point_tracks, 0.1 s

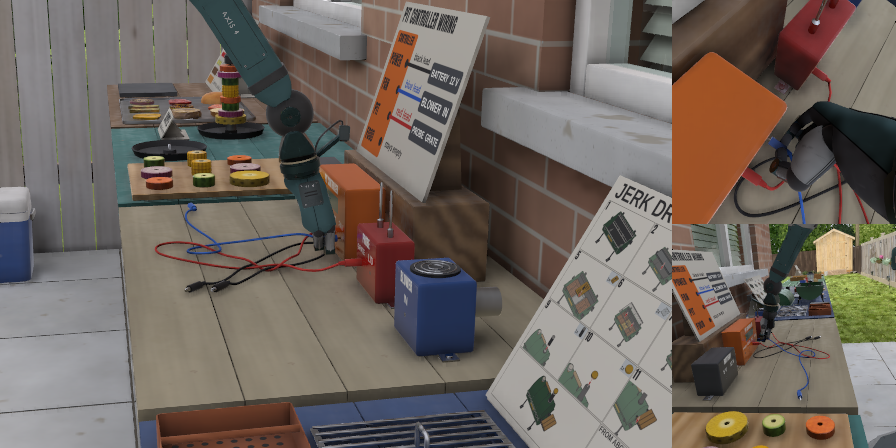R -21 32 1703, 7 60 80, 22 77 -60, 0, tips 18 35 106, 19 55 108, 7 45 62. Base. Camera 514, 1 -96 -26
0: (317.1, 198.0, 1.607)
1: (321.5, 237.4, 1.709)
2: (324.1, 246.8, 1.697)
3: (0.018, 0.035, 0.106)
4: (0.019, 0.055, 0.108)
5: (0.007, 0.045, 0.062)
base: (0.000, 0.000, 0.000)

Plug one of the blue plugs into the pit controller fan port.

0: (319.0, 197.8, 1.609)
1: (323.1, 237.2, 1.710)
2: (325.6, 246.5, 1.698)
3: (0.021, 0.053, 0.095)
4: (0.022, 0.039, 0.097)
